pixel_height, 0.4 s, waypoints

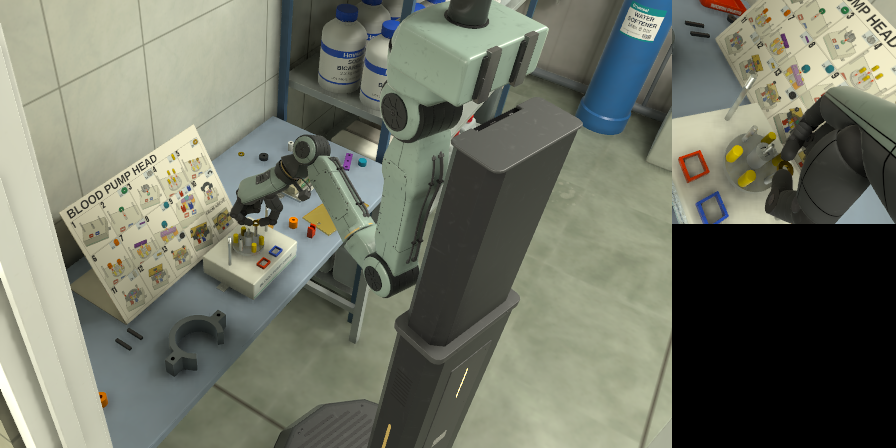R -92 1140 1209, -2 100 0, -100 -2 -3, 6, tips 22 38 129, 24 71 131, 8 54 76, -13 52 67. Base. Camera 1257, 7 68 73, 100 -10 0

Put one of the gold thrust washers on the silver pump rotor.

R254224113499493501494t500505498i501495498m500500500r500500500 B500500500
